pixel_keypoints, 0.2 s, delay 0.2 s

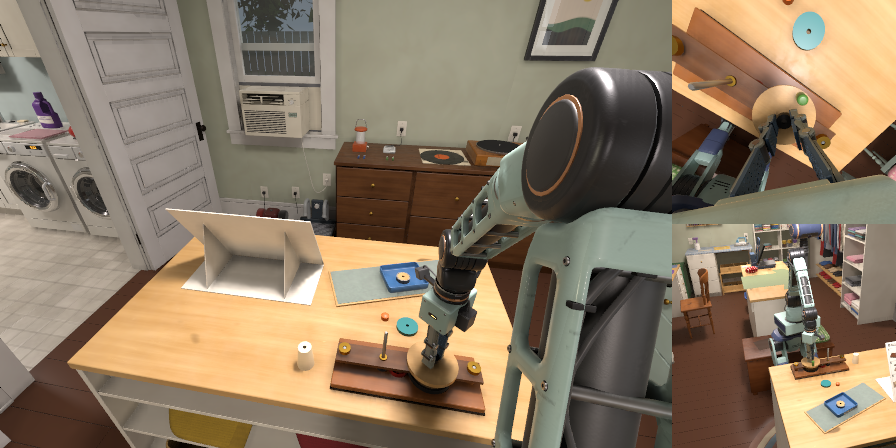R 213 282 675, -1 85 53, 77 -33 54, 23. Base. Camera 685, 0 -85 -52

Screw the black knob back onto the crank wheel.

R608634499589691520605695476 B500500500
